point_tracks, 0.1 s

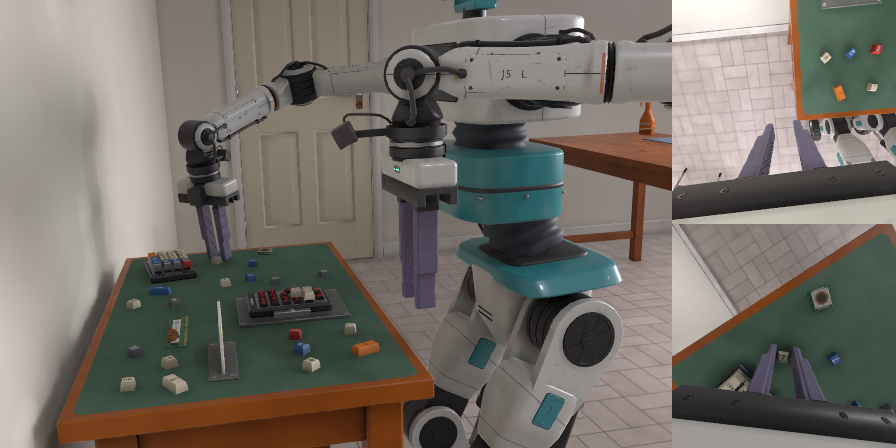R -252 62 1487, 11 93 35, 87 8 -50, 26. L 100 82 833, 4 97 22, -24 -20 95, 33. Base. Camera 1181, -4 -97 -22
0: (208.4, 199.1, 1.445)
1: (209.9, 250.6, 1.498)
2: (226.6, 252.7, 1.475)
10: (416.2, 193.5, 0.807)
11: (410.2, 284.9, 0.858)
12: (425.7, 297.9, 0.808)
base: (0.000, 0.000, 0.000)

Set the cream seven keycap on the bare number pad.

0: (208.7, 199.6, 1.446)
1: (210.2, 251.0, 1.499)
2: (226.9, 253.2, 1.476)
10: (416.4, 194.2, 0.807)
11: (410.4, 285.5, 0.858)
12: (425.9, 298.5, 0.808)
